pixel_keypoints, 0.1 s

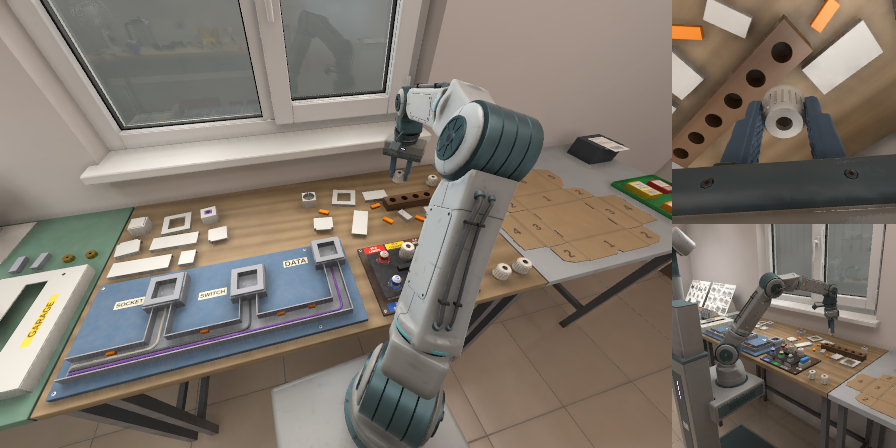R 199 -156 778, 4 65 75, -90 -30 31, 33. Base. Camera 550, 0 -71 -70

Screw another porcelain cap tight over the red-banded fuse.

R567386443564441456557438443 B500500500
